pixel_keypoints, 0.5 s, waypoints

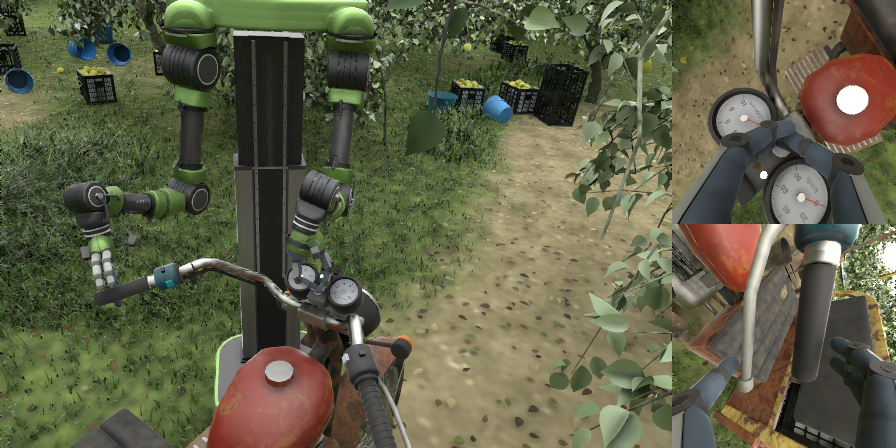R -523 158 1138, 38 83 -40, 16 -49 -86, 100, tips 0 -59 145, 12 58 147, -12 58 147. L -40 149 1168, 28 90 34, -92 35 -18, 0, tips 0 8 143, 12 3 143, -12 -15 147. Camera 1818, 6 -87 -49

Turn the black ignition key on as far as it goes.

R267533502281610495270586509t500510500i500492500m500492500 L466521504461598497499576509t500542503i500448504m500467499
